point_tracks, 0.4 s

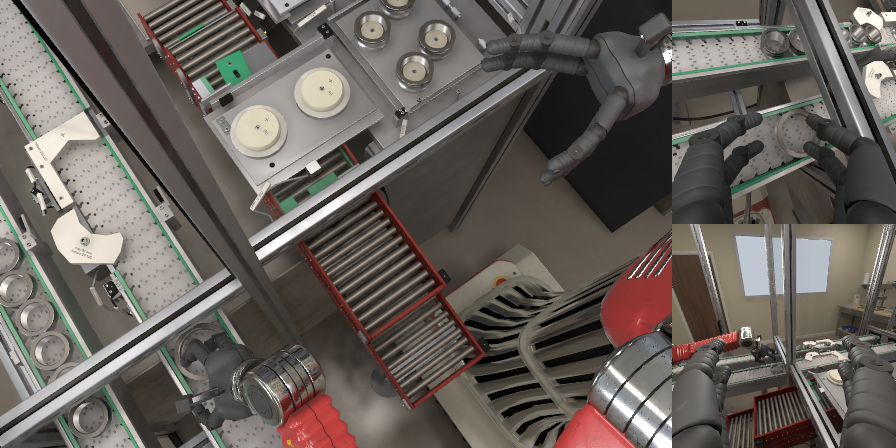R 205 -123 693, -93 36 -3, -36 -89 28, 126, tips 18 -74 147, 18 74 147, -18 74 147, -18 -74 147. L -190 225 923, -56 17 81, -24 -97 4, 48, tips 18 32 147, 18 -32 146, -18 -32 146, -18 32 146. Camera 1042, -1 -29 -96
0: (625.4, 70.1, 0.697)
1: (554.5, 168.0, 0.673)
2: (495.0, 54.6, 0.714)
3: (0.018, -0.074, 0.147)
4: (0.018, 0.074, 0.147)
5: (-0.018, 0.074, 0.147)
6: (-0.018, -0.074, 0.147)
10: (239.5, 381.0, 0.825)
11: (197.7, 355.8, 0.924)
12: (208.8, 401.7, 0.921)
13: (0.018, 0.032, 0.147)
14: (0.018, -0.032, 0.146)
15: (-0.018, -0.032, 0.146)
16: (-0.018, 0.032, 0.146)

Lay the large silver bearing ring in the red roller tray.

0: (627.4, 66.6, 0.691)
1: (556.0, 165.3, 0.667)
2: (495.9, 51.2, 0.708)
10: (239.5, 381.0, 0.825)
11: (197.8, 355.7, 0.924)
12: (208.9, 401.9, 0.921)
